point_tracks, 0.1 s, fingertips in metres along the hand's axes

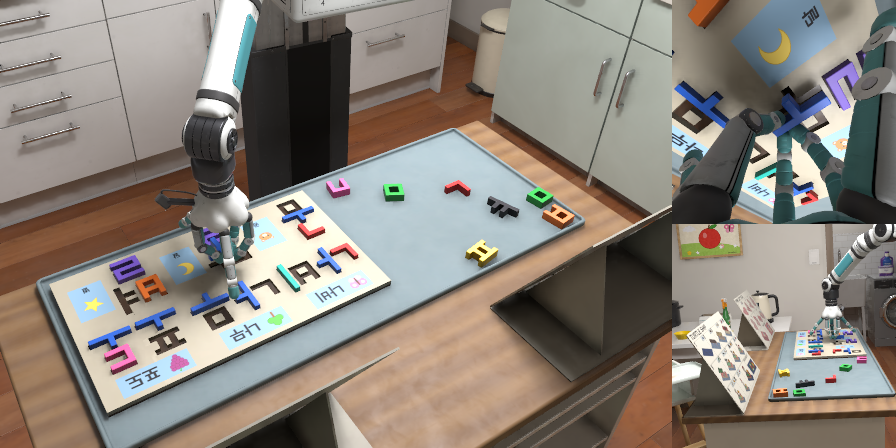R -201 54 1239, 0 76 65, 84 -35 41, 10, tips 0 -12 147, 109 -36 133, 8 11 147, -8 12 147, -106 -35 135. Base. Camera 1698, 1 -76 -65
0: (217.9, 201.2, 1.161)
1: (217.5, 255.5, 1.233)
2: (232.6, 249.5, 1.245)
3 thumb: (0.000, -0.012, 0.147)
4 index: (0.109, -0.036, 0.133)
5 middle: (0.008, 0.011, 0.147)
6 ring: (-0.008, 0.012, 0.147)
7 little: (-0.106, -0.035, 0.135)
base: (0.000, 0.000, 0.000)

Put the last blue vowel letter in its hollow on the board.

0: (217.3, 205.2, 1.166)
1: (219.1, 258.2, 1.239)
2: (229.0, 254.3, 1.247)
3 thumb: (0.000, -0.009, 0.146)
4 index: (0.108, -0.036, 0.133)
5 middle: (0.007, 0.008, 0.146)
6 ring: (-0.008, 0.010, 0.146)
